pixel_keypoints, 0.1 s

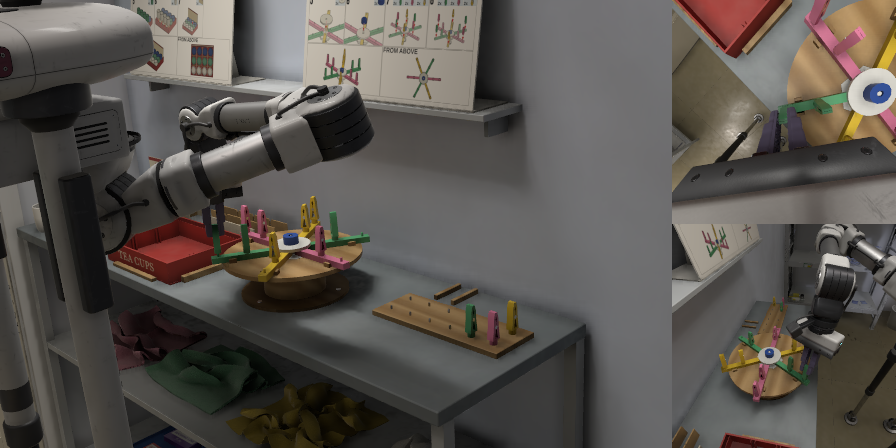R -225 9 1629, 2 85 53, 97 -14 19, 11. Base. Camera 642, -7 -95 -31

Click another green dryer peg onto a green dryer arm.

R373426501374511502385509501 B500500500
